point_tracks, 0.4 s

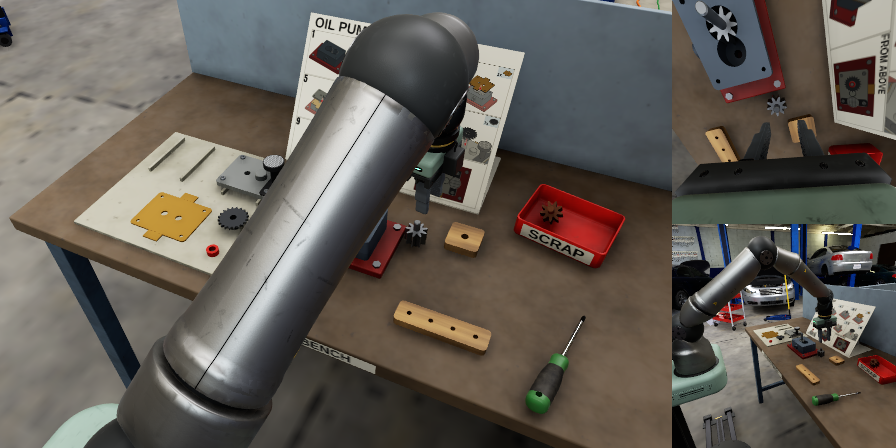R 157 -45 935, 5 69 73, 56 -62 55, 38. Camera 741, -1 -71 -70
0: (433.8, 139.8, 0.848)
1: (420.0, 206.9, 0.919)
2: (436.1, 186.4, 0.951)

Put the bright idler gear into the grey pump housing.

0: (425.8, 148.9, 0.862)
1: (410.0, 215.5, 0.929)
2: (426.6, 196.3, 0.963)
